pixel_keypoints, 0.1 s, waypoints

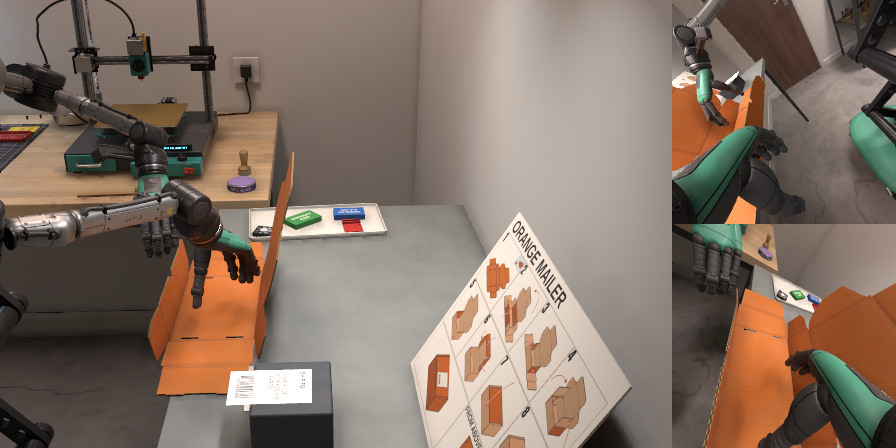R -206 112 1327, -5 93 37, 44 -31 84, 96, tips 15 -14 122, 21 108 123, 4 108 124, -12 107 120, -28 106 101. L -375 39 1555, 1 92 39, -25 -38 89, 67, tips 15 -4 125, 21 -84 125, 5 -89 125, -13 -87 121, -28 -93 108. Base. Camera 1571, -1 -91 -41

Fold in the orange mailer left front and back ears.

R384490503349595510406578492t500499500i500501500m500501500r500502499l500501499 L311445500316516497317539504t500493499i500505500m499506500r500504500l500507501 B500500500
